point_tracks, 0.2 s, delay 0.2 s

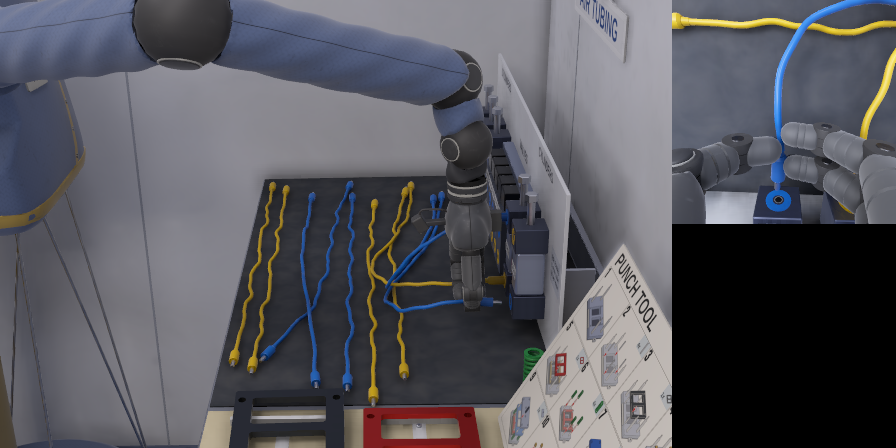R 211 122 1610, 7 92 40, 5 -40 92, 0, tips 0 -14 159, 15 7 161, -15 11 160. Base. Camera 821, -3 -92 -40
0: (467.6, 231.2, 1.562)
1: (469.8, 303.9, 1.601)
2: (468.9, 298.0, 1.619)
3: (0.000, -0.014, 0.159)
4: (0.015, 0.007, 0.161)
5: (-0.015, 0.011, 0.160)
base: (0.000, 0.000, 0.000)

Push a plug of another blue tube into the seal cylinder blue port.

0: (473.8, 229.1, 1.561)
1: (477.0, 302.0, 1.599)
2: (475.5, 296.1, 1.617)
3: (0.000, -0.011, 0.157)
4: (0.015, 0.003, 0.159)
5: (-0.015, 0.009, 0.159)
